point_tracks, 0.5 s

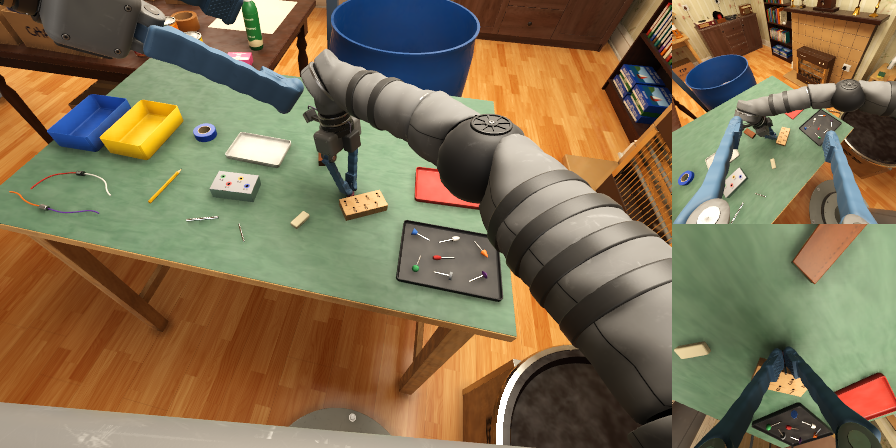R 28 -86 758, 17 70 70, 64 -62 46, 1. L -80 -174 319, 64 -8 76, 49 81 -33, 124. Camera 578, 0 -60 -80
0: (338.7, 141.5, 0.675)
1: (344.3, 188.8, 0.753)
2: (349.8, 183.7, 0.763)
10: (112.3, -10.6, 0.228)
11: (286.2, 96.3, 0.296)
12: (226.8, 3.6, 0.343)

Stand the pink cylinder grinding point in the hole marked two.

0: (343.1, 136.9, 0.630)
1: (341.4, 184.9, 0.717)
2: (346.8, 179.9, 0.726)
